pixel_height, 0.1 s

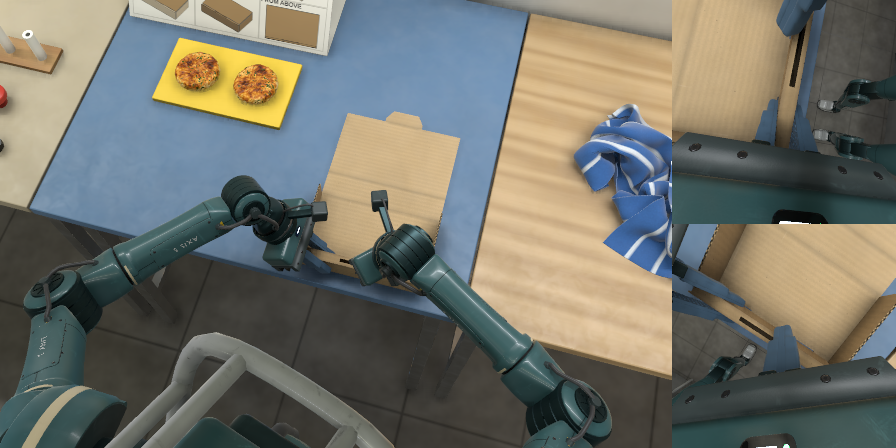R 34 1124 434, -17 93 31, 87 0 49, 0. L -53 1159 445, 54 83 -16, -27 -1 -96, 17. Base. Camera 1184, -3 91 40, 100 3 0

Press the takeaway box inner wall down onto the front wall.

R375260048498500499500 L324262014499500500483 B500500500
